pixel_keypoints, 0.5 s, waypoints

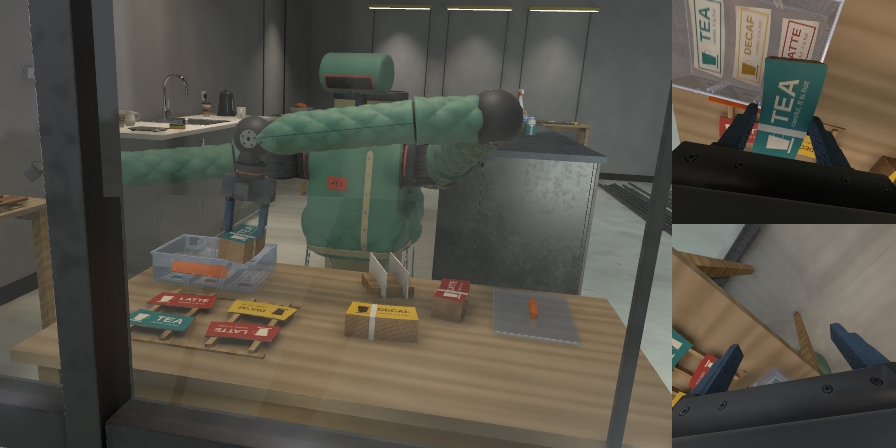R -553 16 1225, -3 97 25, -70 -20 68, 110. L -203 14 1253, -14 95 27, 97 19 -18, 64. Base. Camera 1271, 4 -97 -25

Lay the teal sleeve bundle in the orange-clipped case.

R242428500 L357415567366494568337483565 B500500500
